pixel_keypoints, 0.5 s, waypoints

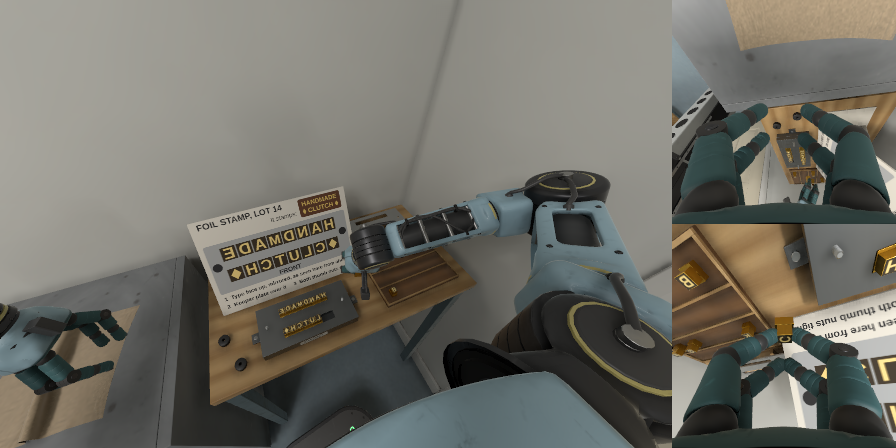R 61 109 614, -1 30 95, -100 1 -2, 9, tips 18 -12 130, 19 13 131, -19 6 128, -19 -5 128. L -407 224 389, 28 63 72, -22 -69 69, 33, tips 19 25 131, 19 -24 131, -19 -24 131, -19 24 131. Base. Head -28 45. Camera 1453, 0 -71 -71

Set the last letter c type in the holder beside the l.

R480586408504604389499596410t500517492i500472485m500483490r500518489 L174663499273670495258714504t500499500i500500500m500500500r500500500 B500500500
